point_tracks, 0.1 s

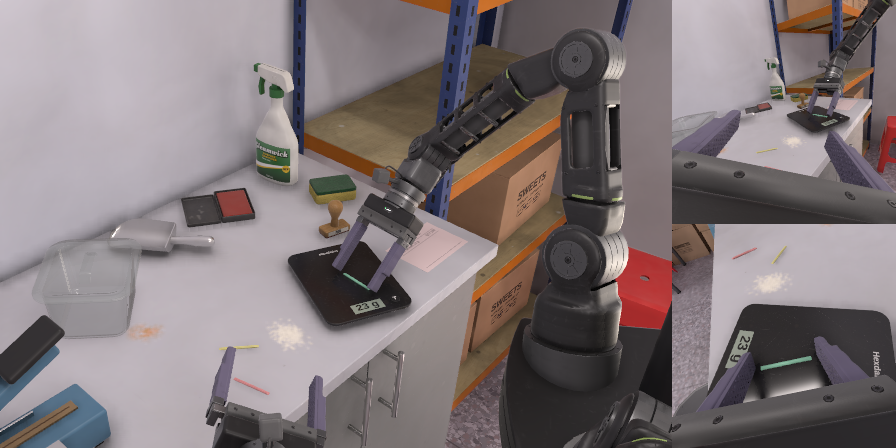R 39 92 1356, -53 85 -6, -71 -41 57, 78. L -82 195 950, 0 -49 87, 92 35 20, 110. Camera 861, 4 -83 -55
0: (389.6, 217.7, 1.363)
1: (375.5, 284.6, 1.328)
2: (336.8, 261.1, 1.384)
10: (263.8, 442.6, 0.845)
11: (317.7, 388.2, 0.963)
12: (224.2, 357.3, 0.937)

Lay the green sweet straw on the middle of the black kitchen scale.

0: (382.0, 211.8, 1.346)
1: (371.3, 280.7, 1.315)
2: (330.6, 257.9, 1.368)
10: (264.0, 442.7, 0.845)
11: (317.8, 388.3, 0.963)
12: (224.3, 357.3, 0.937)
